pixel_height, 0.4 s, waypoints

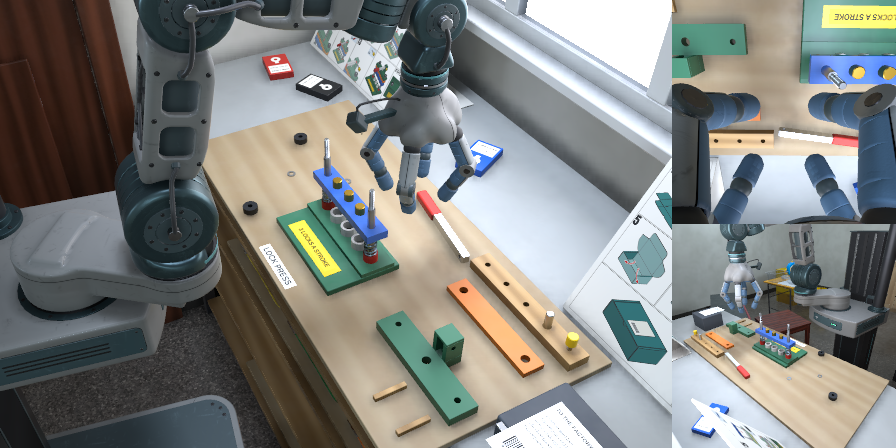R 102 622 794, 0 100 0, 30 0 95, 63, tips 0 -41 157, 41 0 158, 0 41 157, -41 0 157. Base. Camera 826, -1 66 75, 100 2 0

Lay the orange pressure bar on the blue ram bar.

R485272110500500499501t500500500i500500500m500500500r500500500 B500500500
